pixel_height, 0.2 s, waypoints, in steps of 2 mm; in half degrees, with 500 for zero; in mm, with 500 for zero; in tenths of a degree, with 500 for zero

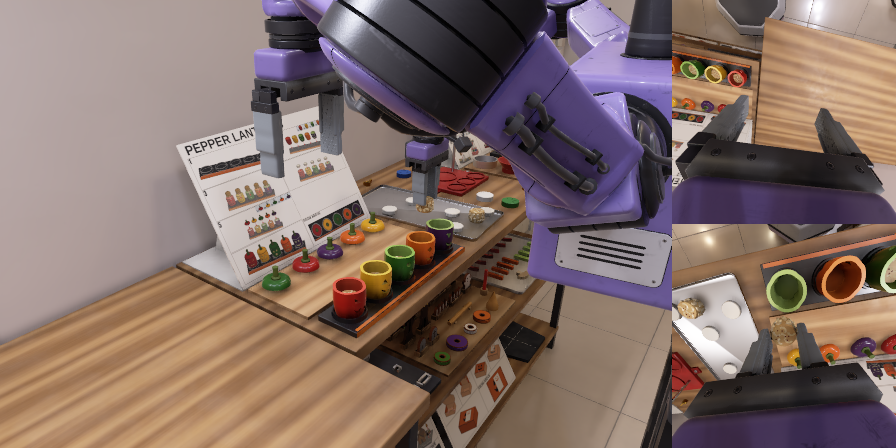R 183 423 1059, 0 100 1, -63 1 -78, 36. L -42 188 611, 0 100 0, -62 0 -78, 94. Base. Camera 1341, -1 42 91, 100 2 0

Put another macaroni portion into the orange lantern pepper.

R422207459499499500496 L302153576500500500500 B500500500
